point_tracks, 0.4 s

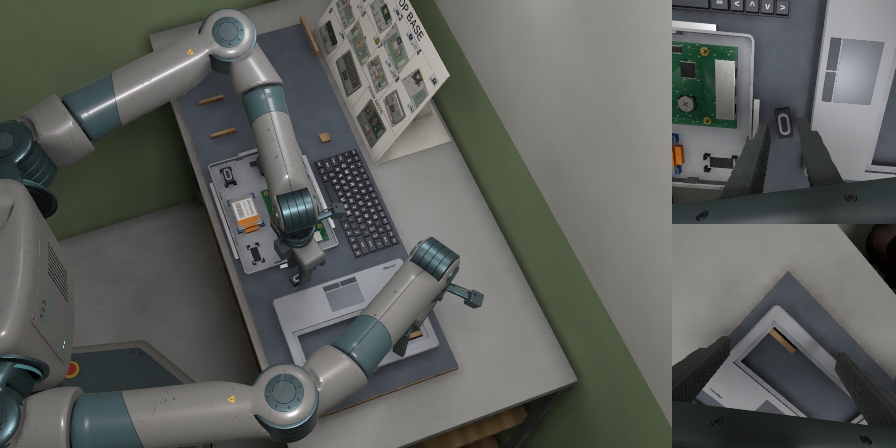R 159 188 1652, -1 47 88, -56 73 -40, 128. L -76 97 1778, -1 47 88, 55 74 -39, 34. Base. Camera 2510, 1 -48 -88
0: (424.0, 295.8, 1.546)
1: (437.3, 291.7, 1.681)
2: (397.1, 350.9, 1.622)
10: (296.7, 243.8, 1.673)
11: (305.1, 279.7, 1.768)
12: (291.3, 260.0, 1.789)
base: (0.000, 0.000, 0.000)

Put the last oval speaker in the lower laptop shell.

0: (423.9, 295.6, 1.546)
1: (437.2, 291.5, 1.681)
2: (397.0, 350.7, 1.622)
10: (297.1, 246.1, 1.684)
11: (305.5, 281.7, 1.779)
12: (291.7, 262.1, 1.800)
